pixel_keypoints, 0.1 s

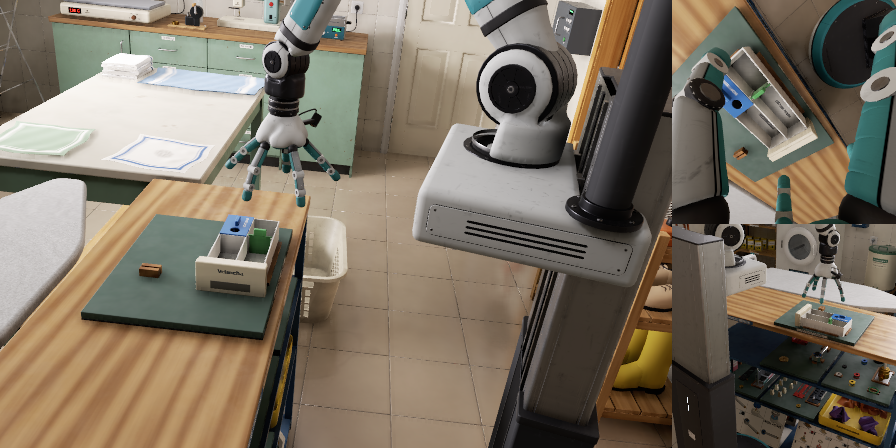R -115 -84 1235, -9 89 45, -8 44 -89, 158, tips 0 -90 147, 112 -36 130, 53 72 147, -53 72 147, -113 -36 129. Camera 1582, 9 -89 -45

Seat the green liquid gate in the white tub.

done
